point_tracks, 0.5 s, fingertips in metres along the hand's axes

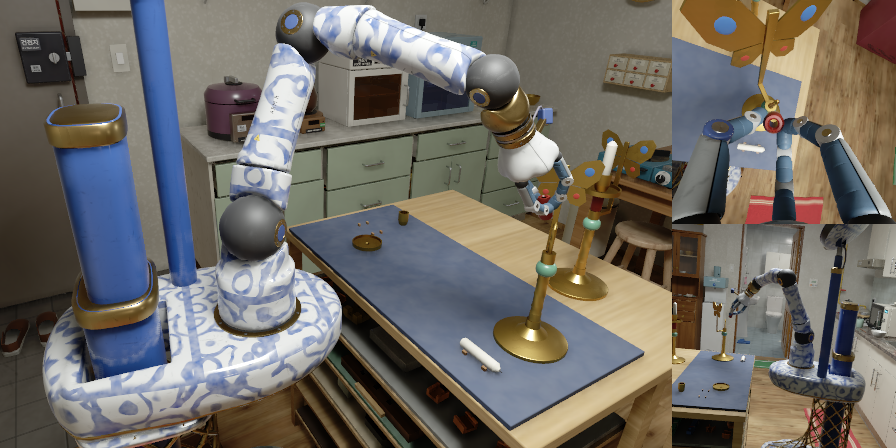R 355 -32 824, 54 67 51, 30 41 -86, 11, tips 0 -31 150, 5 2 144, -4 2 143. Base. Camera 1410, 2 -90 -43
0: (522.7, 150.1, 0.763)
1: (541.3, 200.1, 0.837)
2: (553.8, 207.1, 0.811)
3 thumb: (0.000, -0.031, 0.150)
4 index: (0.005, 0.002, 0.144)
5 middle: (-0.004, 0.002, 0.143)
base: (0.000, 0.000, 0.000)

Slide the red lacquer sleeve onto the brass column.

0: (526.6, 152.3, 0.767)
1: (547.0, 202.9, 0.837)
2: (555.0, 207.5, 0.820)
3 thumb: (0.000, -0.018, 0.147)
4 index: (0.000, -0.006, 0.139)
5 middle: (0.002, -0.005, 0.139)
